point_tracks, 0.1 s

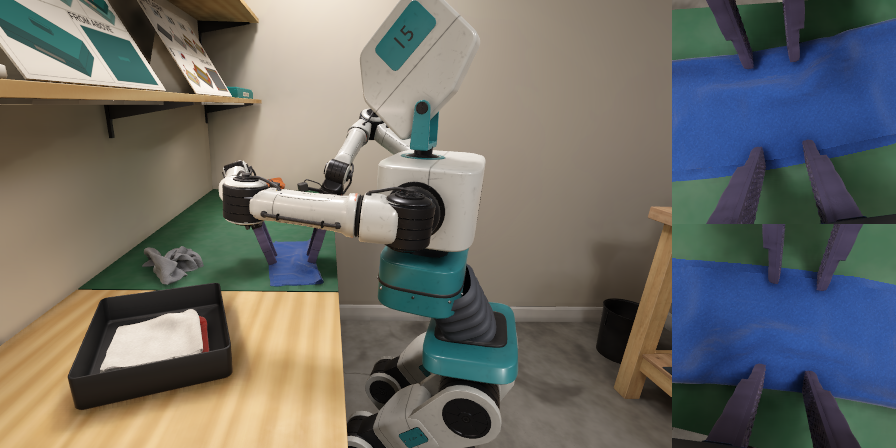R -71 93 1096, -29 92 26, -13 -30 94, 40. L -187 95 1081, 30 89 33, 12 31 -94, 41. Base. Camera 443, 2 -95 -31
0: (322.4, 217.0, 1.065)
1: (311.6, 258.5, 1.067)
2: (310.3, 250.6, 1.124)
10: (255.5, 218.7, 1.042)
11: (270.4, 259.7, 1.053)
12: (271.3, 251.6, 1.110)
base: (0.000, 0.000, 0.000)

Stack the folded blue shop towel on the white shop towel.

0: (322.2, 217.4, 1.066)
1: (311.4, 259.0, 1.068)
2: (310.1, 251.0, 1.125)
10: (255.7, 219.4, 1.042)
11: (270.6, 260.4, 1.053)
12: (271.5, 252.2, 1.111)
